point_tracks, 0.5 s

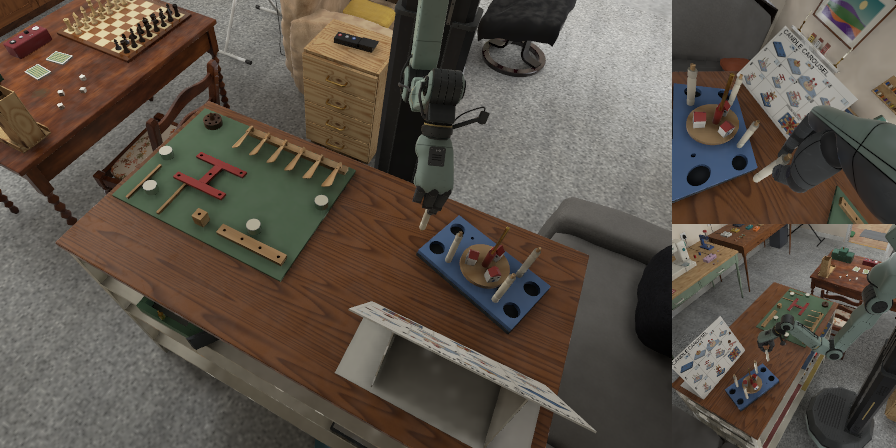R 221 -47 1002, -3 56 83, -11 82 -56, 2, tips 19 41 148, 21 71 151, 8 54 76, -13 52 67. Base. Camera 1851, 2 -57 -82
0: (441.8, 168.2, 0.902)
1: (429.7, 198.9, 1.008)
2: (429.8, 206.5, 0.995)
3: (0.019, 0.041, 0.148)
4: (0.021, 0.071, 0.151)
5: (0.008, 0.054, 0.076)
6: (-0.013, 0.052, 0.067)
base: (0.000, 0.000, 0.000)

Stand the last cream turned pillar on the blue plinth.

0: (493.6, 171.9, 0.912)
1: (476.6, 202.2, 1.016)
2: (477.1, 209.1, 1.005)
3: (0.020, 0.048, 0.146)
4: (0.022, 0.063, 0.148)
5: (0.008, 0.053, 0.076)
